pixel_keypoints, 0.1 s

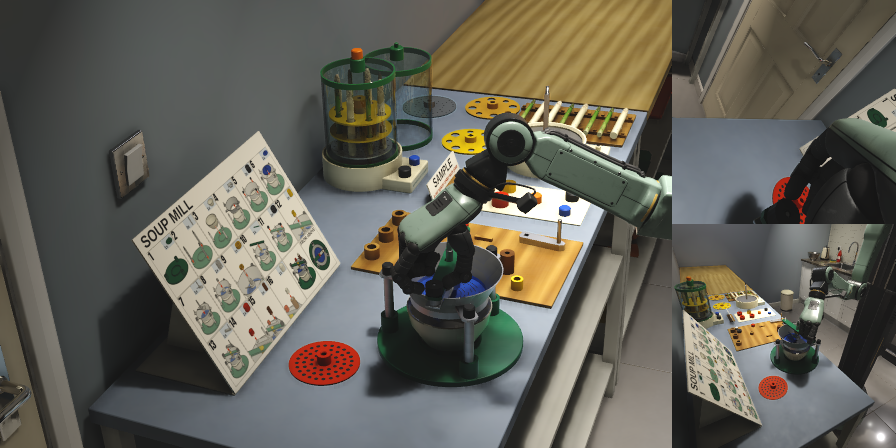R 149 103 1615, 3 88 48, -96 15 -22, 15, tips 22 32 128, 23 80 130, 8 52 89, -14 49 79. Base. Camera 1059, -6 -87 -49

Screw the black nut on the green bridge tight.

R595496500604592503583603497t500500500i500500500m500500500r500500500 B500500500
